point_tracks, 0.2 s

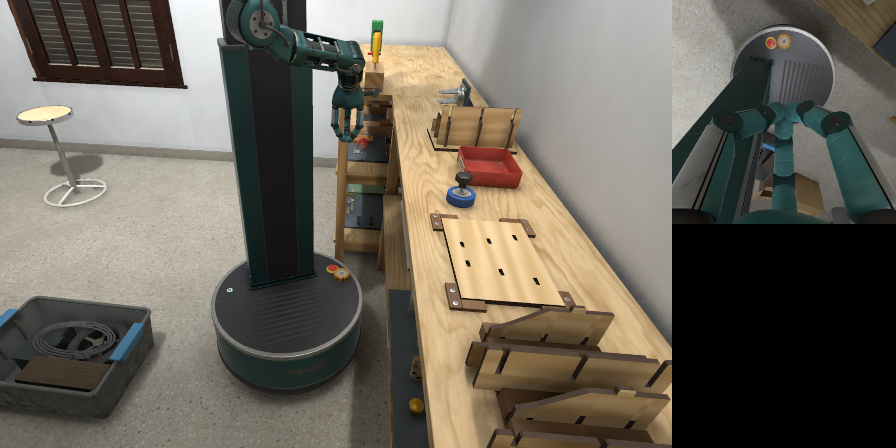R 31 -258 1167, -3 83 56, -5 56 -83, 0, tips 0 -8 152, 7 4 153, -7 4 153. Base. Camera 1244, 3 -83 -56
0: (347.5, 94.7, 1.100)
1: (345.7, 134.4, 1.175)
2: (345.6, 137.0, 1.158)
3: (0.000, -0.008, 0.152)
4: (0.007, 0.004, 0.153)
5: (-0.007, 0.004, 0.153)
base: (0.000, 0.000, 0.000)

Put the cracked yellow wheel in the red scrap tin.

0: (346.1, 109.5, 1.122)
1: (344.6, 147.5, 1.198)
2: (344.5, 150.2, 1.181)
3: (0.000, -0.005, 0.151)
4: (0.002, 0.001, 0.150)
5: (-0.002, 0.001, 0.150)
